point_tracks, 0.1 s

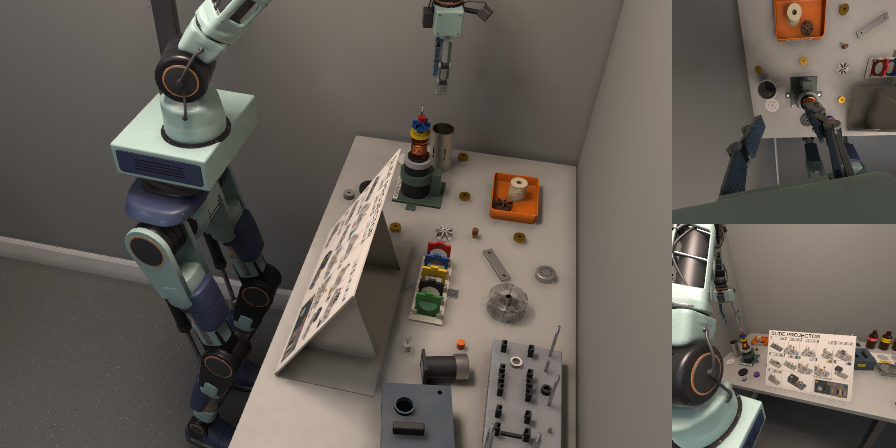R 238 -336 1615, 0 74 67, -2 67 -74, 71. Base. Camera 1109, 0 -75 -66
0: (444.4, 27.6, 1.535)
1: (437.3, 66.1, 1.649)
2: (440.9, 86.7, 1.581)
base: (0.000, 0.000, 0.000)

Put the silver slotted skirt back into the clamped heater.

0: (451.1, 33.3, 1.579)
1: (446.3, 70.5, 1.693)
2: (446.0, 90.6, 1.626)
